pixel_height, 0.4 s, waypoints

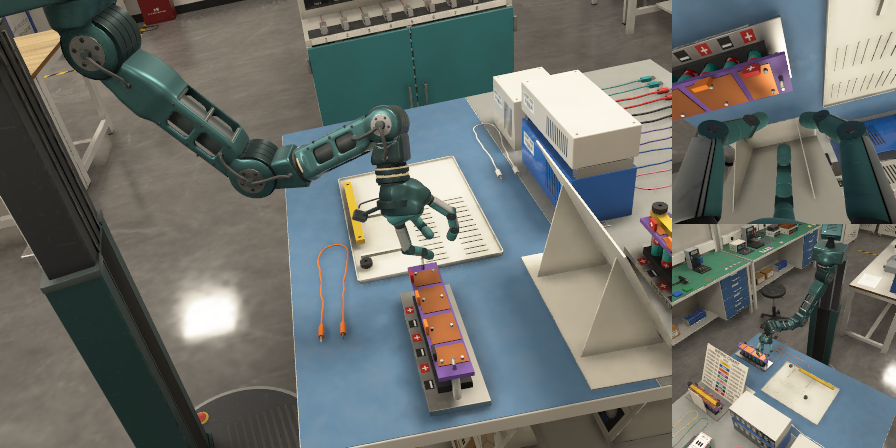R 60 721 940, 42 91 5, 57 -31 76, 43, tips 0 -30 153, 26 15 153, -26 15 152. Base. Camera 880, -10 57 82, 98 18 0

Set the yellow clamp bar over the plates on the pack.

R446223164513540471501t500500500i501500500m499500500 B500500500
